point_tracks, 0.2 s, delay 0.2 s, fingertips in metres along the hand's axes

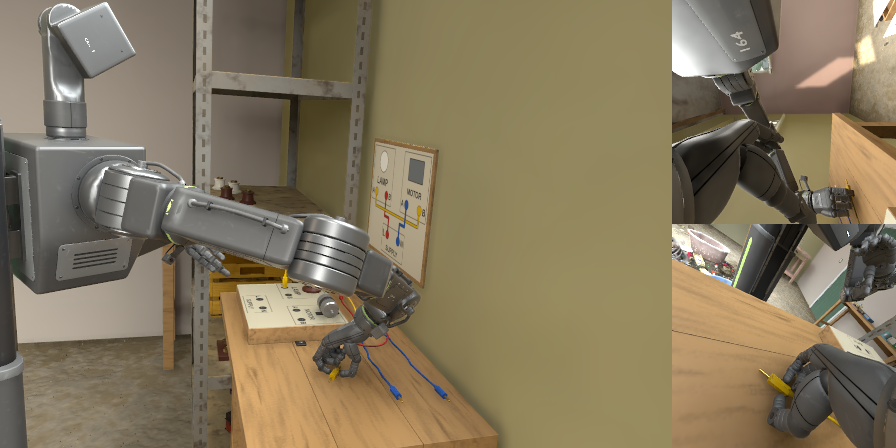R -1 292 984, -9 98 15, -95 -13 30, 8, tips 14 25 90, 15 55 92, 5 36 62, -9 34 55, -18 33 50. L -236 92 1042, 76 62 -17, 3 22 98, 81, tips 13 10 103, 18 -89 104, 3 -90 105, -11 -90 102, -24 -88 86. Base. Camera 492, 7 -97 -21
0: (340.1, 315.3, 0.966)
1: (341.5, 376.8, 0.980)
2: (327.5, 373.6, 0.988)
3 thumb: (0.014, 0.025, 0.090)
4 index: (0.015, 0.055, 0.092)
5 middle: (0.005, 0.036, 0.062)
6 ring: (-0.009, 0.034, 0.055)
7 little: (-0.018, 0.033, 0.050)
10: (176.8, 231.5, 1.062)
11: (224.9, 271.7, 1.091)
12: (212.4, 265.1, 0.993)
13 thumb: (0.013, 0.010, 0.103)
14 index: (0.018, -0.089, 0.104)
15 middle: (0.003, -0.090, 0.105)
16 ring: (-0.011, -0.090, 0.102)
17 little: (-0.024, -0.088, 0.086)
base: (0.000, 0.000, 0.000)

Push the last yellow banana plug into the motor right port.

0: (340.1, 316.0, 0.966)
1: (340.1, 377.2, 0.981)
2: (328.9, 374.6, 0.988)
3 thumb: (0.015, 0.029, 0.090)
4 index: (0.015, 0.050, 0.091)
5 middle: (0.005, 0.036, 0.063)
10: (176.9, 231.5, 1.062)
11: (224.9, 271.7, 1.091)
12: (212.4, 265.1, 0.993)
